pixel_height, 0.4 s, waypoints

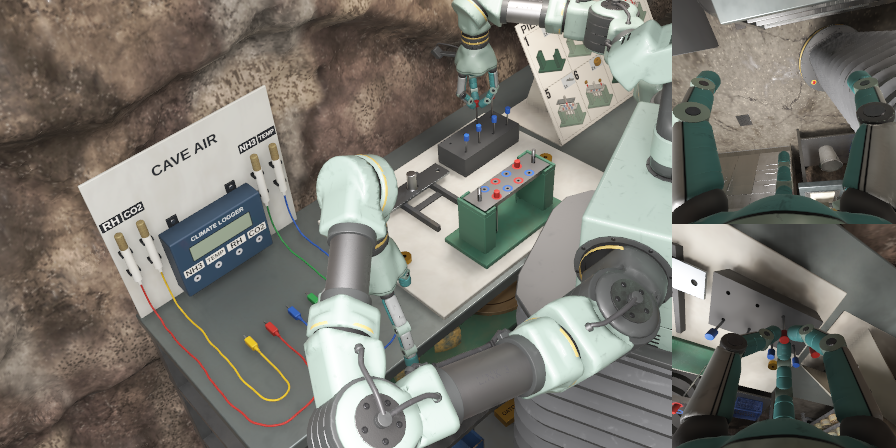R 181 1025 1488, 0 100 0, 83 0 56, 9, tips 0 -12 147, 11 7 147, -10 6 148. L -57 813 685, 0 100 0, 50 0 86, 142, tips 0 82 147, 71 -41 147, -71 -41 147. Base. Camera 1159, -10 67 73, 99 14 0

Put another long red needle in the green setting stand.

R475073206500490500491t500512493i484491489m515490489 L377319346500500500500 B500500500
